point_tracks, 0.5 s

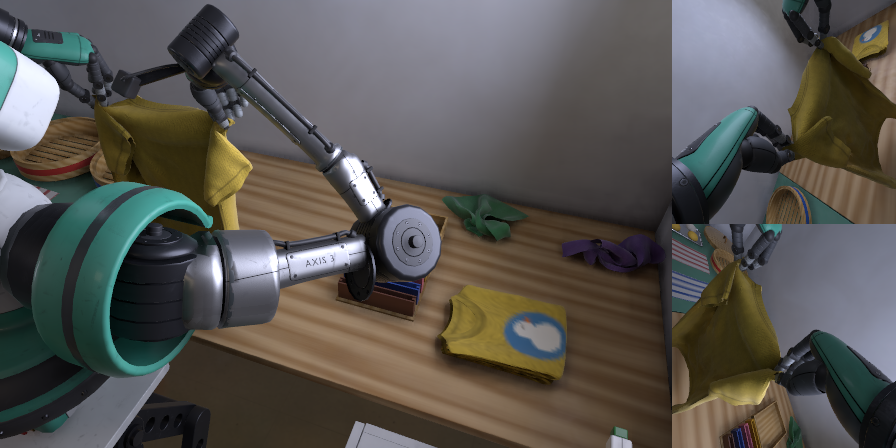R -176 -161 799, 14 57 81, -41 -71 57, 0, tips 14 42 125, 21 53 126, 2 50 126, -13 47 122, -27 49 109. L -398 -209 869, 13 57 81, -90 40 -14, 0, tips 16 -39 125, 22 -53 126, 7 -52 127, -12 -47 121, -28 -49 109. Base. Camera 1680, -3 -76 -65
0: (191.6, 52.9, 0.702)
1: (222.1, 122.0, 0.793)
2: (218.4, 114.3, 0.805)
3: (0.014, 0.042, 0.125)
4: (0.021, 0.053, 0.126)
5: (0.002, 0.050, 0.126)
6: (-0.013, 0.047, 0.122)
7: (-0.027, 0.049, 0.109)
10: (55.9, 36.1, 0.771)
11: (90.8, 100.1, 0.868)
12: (102.3, 95.6, 0.870)
13: (0.016, -0.039, 0.125)
14: (0.022, -0.053, 0.126)
15: (0.007, -0.052, 0.127)
16: (-0.012, -0.047, 0.121)
17: (-0.028, -0.049, 0.109)
base: (0.000, 0.000, 0.000)

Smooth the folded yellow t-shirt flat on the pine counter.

0: (189.9, 47.7, 0.695)
1: (220.6, 118.1, 0.786)
2: (216.9, 110.4, 0.798)
3: (0.020, 0.077, 0.105)
4: (0.020, 0.032, 0.117)
5: (0.005, 0.038, 0.119)
7: (-0.027, 0.050, 0.109)
10: (52.5, 32.3, 0.765)
11: (88.0, 97.1, 0.861)
12: (99.7, 92.7, 0.864)
13: (0.019, -0.076, 0.106)
14: (0.018, -0.028, 0.114)
15: (0.004, -0.039, 0.119)
16: (-0.012, -0.048, 0.121)
17: (-0.028, -0.050, 0.109)
